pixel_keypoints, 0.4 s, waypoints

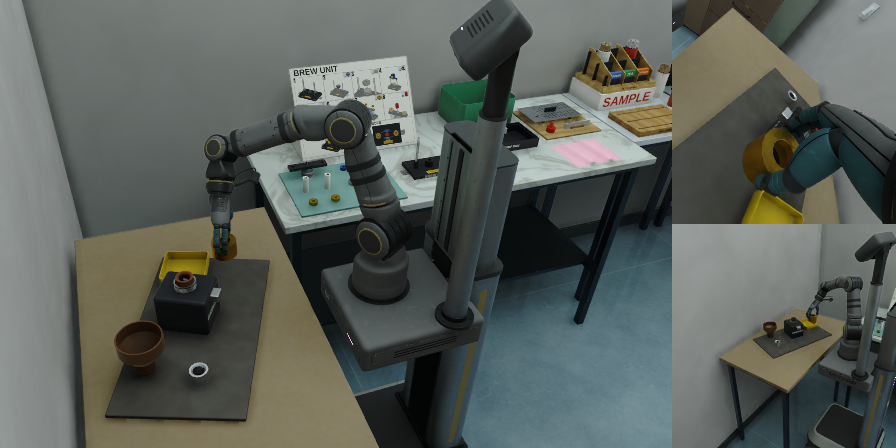R -260 43 1482, -3 81 59, -4 59 -81, 51, tips 13 8 104, 20 71 105, 5 72 105. Base. Camera 1063, 3 -81 -59

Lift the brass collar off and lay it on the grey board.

R399491551408539544398560554t501521497i499491499m500489498 B500500500
